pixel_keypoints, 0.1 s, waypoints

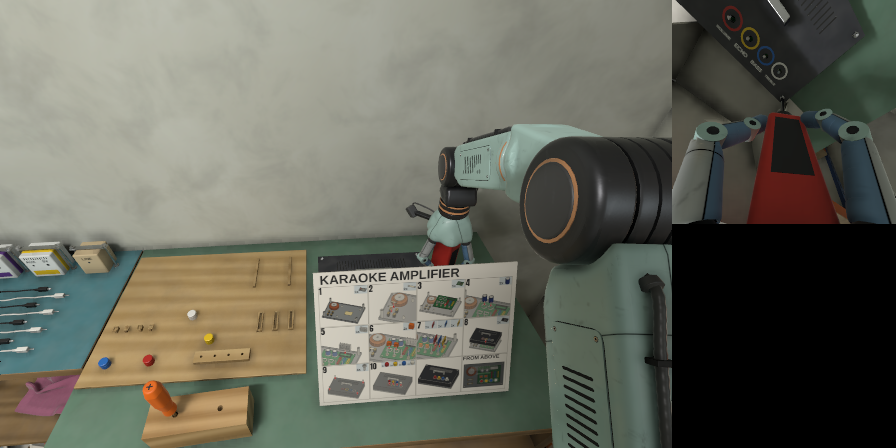R 243 94 750, 4 79 61, 93 -25 26, 41, tips 0 -27 145, 28 14 146, -23 15 145. Base. Camera 762, 0 -76 -65

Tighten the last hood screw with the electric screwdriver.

R612502508595567510611559505t501534480i455476465m540475467 B500500500
